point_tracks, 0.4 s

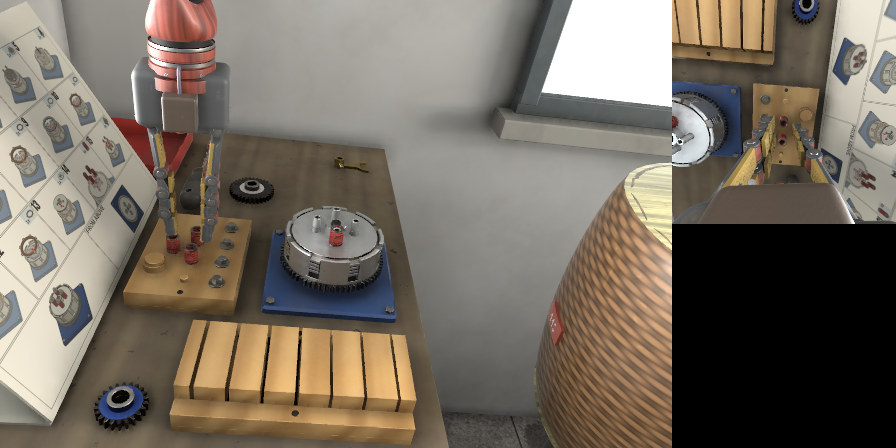R -173 -8 612, -12 83 54, -98 -2 -18, 28. Base. Camera 1256, 12 -83 -55
0: (184.3, 120.4, 0.547)
1: (209.1, 216.7, 0.617)
2: (167.2, 215.7, 0.608)
base: (0.000, 0.000, 0.000)

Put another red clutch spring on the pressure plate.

0: (184.8, 132.5, 0.554)
1: (208.7, 226.6, 0.623)
2: (167.5, 224.7, 0.616)
